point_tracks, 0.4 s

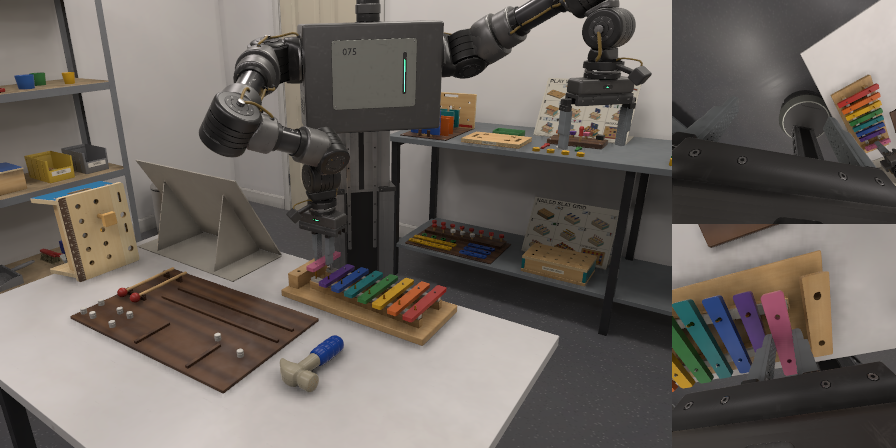R -30 83 1324, 2 93 36, -81 -19 56, 23. L 505 -164 1061, 3 93 36, -99 7 -12, 110. Base. Camera 643, -3 -93 -36
0: (321.3, 210.8, 1.281)
1: (329.8, 258.8, 1.312)
2: (316.0, 254.9, 1.336)
10: (600.5, 77.2, 1.018)
11: (560.2, 141.8, 1.054)
12: (621.8, 138.2, 1.069)
base: (0.000, 0.000, 0.000)

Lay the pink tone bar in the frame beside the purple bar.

0: (321.1, 212.9, 1.282)
1: (325.9, 259.8, 1.319)
2: (319.4, 257.9, 1.330)
10: (600.2, 77.2, 1.018)
11: (559.9, 141.7, 1.054)
12: (621.6, 138.1, 1.069)
